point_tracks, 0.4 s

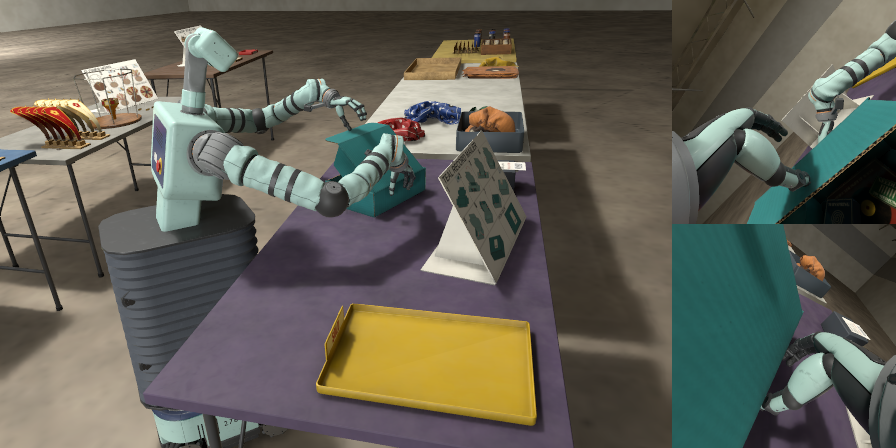R 200 -112 1695, -10 82 57, 71 -34 61, 57, tips 13 4 105, 17 74 105, 3 74 105. L 63 -331 1748, 49 87 -2, -56 33 76, 57, tips 13 -4 105, 17 -74 105, 4 -74 105. Base. Camera 698, -6 -90 -43
0: (404.7, 154.0, 1.627)
1: (390.4, 191.4, 1.671)
2: (405.9, 184.2, 1.718)
3: (0.013, 0.004, 0.105)
4: (0.017, 0.074, 0.105)
5: (0.003, 0.074, 0.105)
10: (336.4, 89.7, 1.751)
11: (347.6, 127.1, 1.777)
12: (361.4, 115.9, 1.719)
13: (0.013, -0.004, 0.105)
14: (0.017, -0.074, 0.105)
15: (0.004, -0.074, 0.105)
base: (0.000, 0.000, 0.000)

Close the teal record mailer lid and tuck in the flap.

0: (404.7, 154.0, 1.627)
1: (390.4, 191.5, 1.671)
2: (406.0, 184.2, 1.718)
10: (333.3, 99.8, 1.776)
11: (345.4, 136.3, 1.799)
12: (358.6, 124.5, 1.740)
